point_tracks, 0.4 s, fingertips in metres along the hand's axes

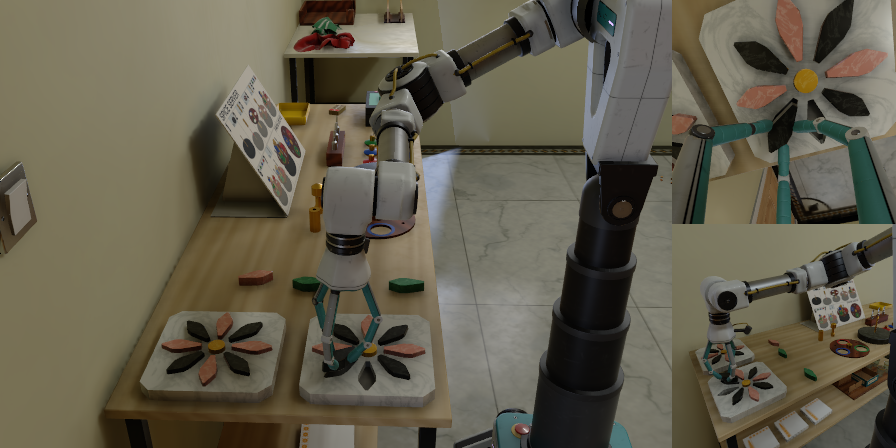R 6 219 1142, -4 90 42, 61 36 -71, 27, tips 0 -22 199, 16 9 199, -17 10 198. Camera 784, -2 -88 -47
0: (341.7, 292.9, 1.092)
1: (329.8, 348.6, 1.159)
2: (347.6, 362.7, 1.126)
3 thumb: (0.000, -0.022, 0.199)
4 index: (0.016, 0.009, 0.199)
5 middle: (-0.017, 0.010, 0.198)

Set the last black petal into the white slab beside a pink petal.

0: (343.2, 298.6, 1.097)
1: (334.4, 355.7, 1.160)
2: (346.4, 365.5, 1.137)
3 thumb: (0.000, -0.005, 0.194)
4 index: (0.005, -0.005, 0.194)
5 middle: (-0.004, -0.005, 0.192)
